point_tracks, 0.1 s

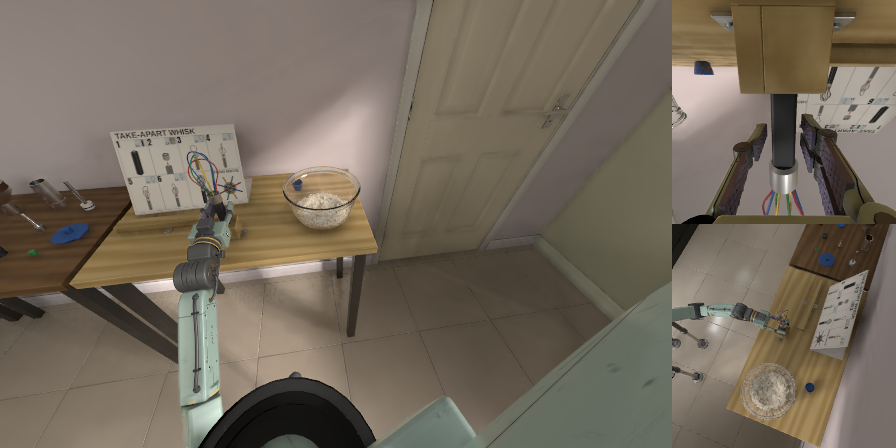R -352 -50 684, -15 -68 72, -99 11 -11, 42. Base. Camera 542, 0 -73 -69
0: (209.8, 234.9, 0.597)
1: (230.2, 205.7, 0.687)
2: (208.8, 207.7, 0.680)
base: (0.000, 0.000, 0.000)

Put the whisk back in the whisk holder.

0: (209.3, 236.2, 0.593)
1: (229.9, 206.7, 0.683)
2: (208.3, 208.8, 0.676)
